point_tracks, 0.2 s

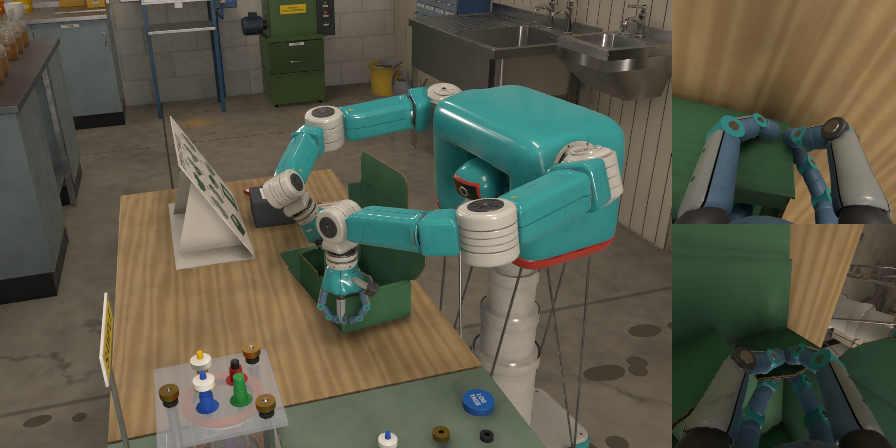R 16 63 1547, 60 65 48, 77 -30 -56, 1, tips 0 -7 122, 8 0 122, 0 7 122, -6 0 122. L 16 190 1326, 4 91 40, -12 41 -91, 7, tips 0 8 115, 15 0 118, 0 -13 116, -12 0 117. Base. Camera 777, -3 -90 -43
0: (309.9, 216.3, 1.490)
1: (338.4, 251.4, 1.553)
2: (345.4, 249.0, 1.541)
3: (0.000, -0.007, 0.122)
4: (0.008, 0.000, 0.122)
5: (0.000, 0.007, 0.122)
6: (-0.006, 0.000, 0.122)
10: (341.2, 265.3, 1.278)
11: (342.4, 322.9, 1.314)
12: (343.9, 315.5, 1.339)
13: (0.000, 0.008, 0.115)
14: (0.015, 0.000, 0.118)
15: (0.000, -0.013, 0.116)
16: (-0.012, 0.000, 0.117)
base: (0.000, 0.000, 0.000)

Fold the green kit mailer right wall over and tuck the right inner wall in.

0: (310.1, 216.6, 1.488)
1: (338.6, 252.2, 1.549)
2: (345.3, 249.9, 1.538)
3: (0.002, 0.011, 0.110)
4: (-0.032, 0.004, 0.075)
5: (0.002, -0.033, 0.071)
6: (0.031, 0.004, 0.080)
10: (341.0, 262.9, 1.285)
11: (343.9, 319.9, 1.322)
12: (344.0, 314.7, 1.341)
13: (0.000, -0.004, 0.105)
14: (-0.014, 0.000, 0.094)
15: (0.000, 0.014, 0.096)
16: (0.015, 0.000, 0.094)
